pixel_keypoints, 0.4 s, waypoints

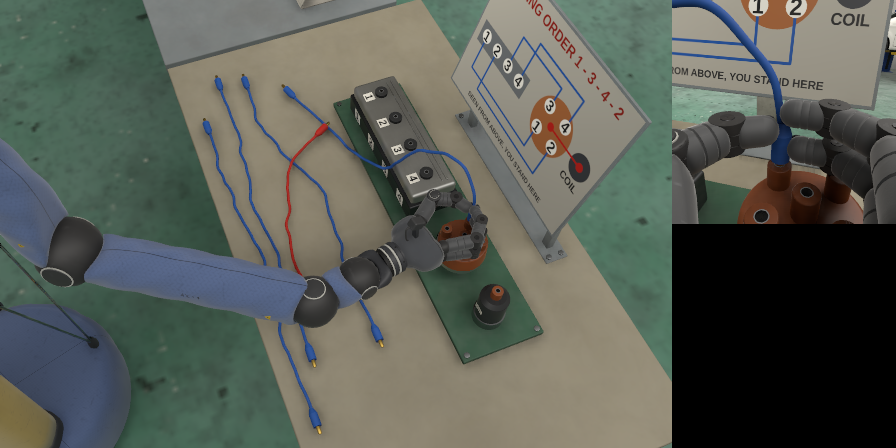R 262 -26 1305, 84 -47 26, 54 72 -44, 3, tips 0 -15 158, 15 7 159, -15 14 160. Base. Camera 1251, -1 -52 -85

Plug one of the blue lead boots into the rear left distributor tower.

R586528510634479508639489510t500517489i500489493m500484492 B500500500
